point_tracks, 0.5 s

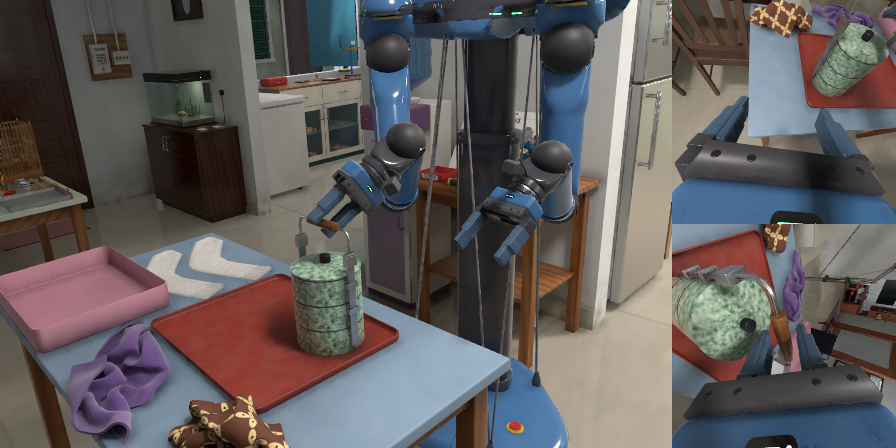R -25 -2 1064, -72 70 -5, -52 -58 -62, 36. L 270 44 1045, -64 75 -16, -50 -25 83, 94. Base. Camera 598, -6 -94 -33
0: (366.8, 178.3, 1.070)
1: (329.4, 230.7, 1.081)
2: (313.5, 213.4, 1.047)
10: (518.5, 198.9, 1.064)
11: (459.4, 238.4, 1.092)
12: (503.3, 256.2, 0.998)
base: (0.000, 0.000, 0.000)

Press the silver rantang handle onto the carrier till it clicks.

0: (397.7, 154.5, 1.077)
1: (360.2, 206.8, 1.089)
2: (345.4, 188.8, 1.054)
10: (518.5, 198.8, 1.064)
11: (459.4, 238.3, 1.092)
12: (503.3, 256.2, 0.998)
